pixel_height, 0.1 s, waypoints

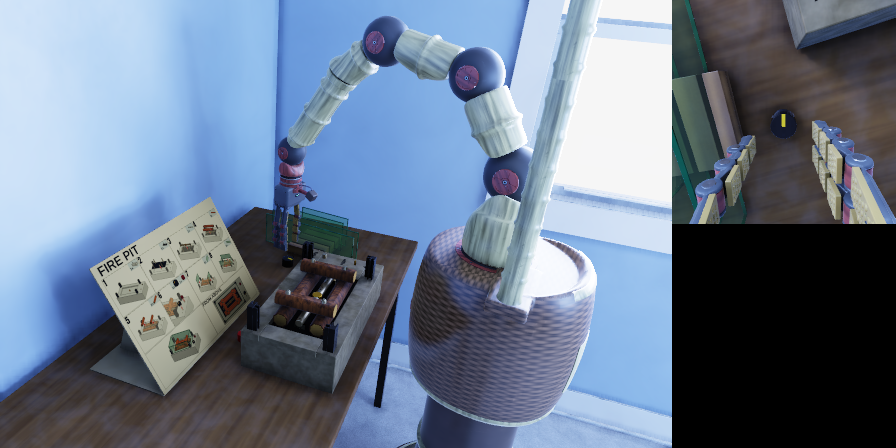R -91 703 1366, 0 100 -1, -55 -1 -83, 58. Base. Camera 793, 3 43 90, 100 -8 0

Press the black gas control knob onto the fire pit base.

R287241080501500501500 B501500500
